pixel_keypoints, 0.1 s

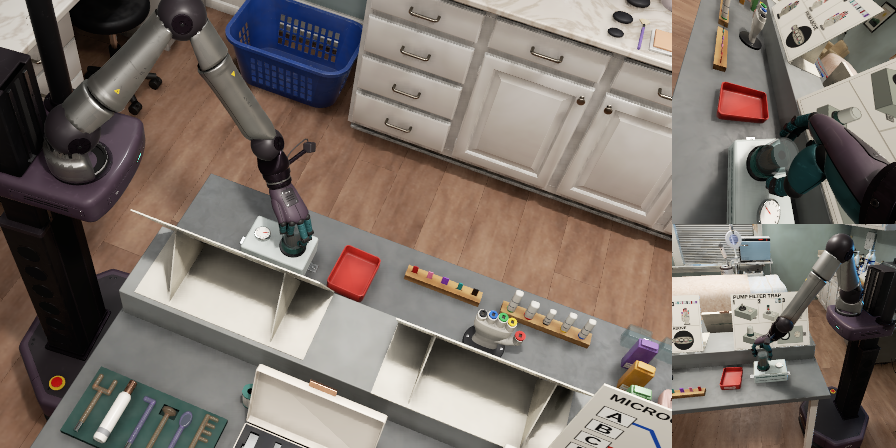R -101 13 1889, -10 59 80, 56 70 -44, 65, tips 15 7 124, 24 87 125, 6 86 125, -10 40 66, -21 39 60. Base. Camera 2514, 10 -59 -80

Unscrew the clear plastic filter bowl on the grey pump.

R461461500451490499465523502t500507500i500494500m500495500r500500500l500500500 B500500500
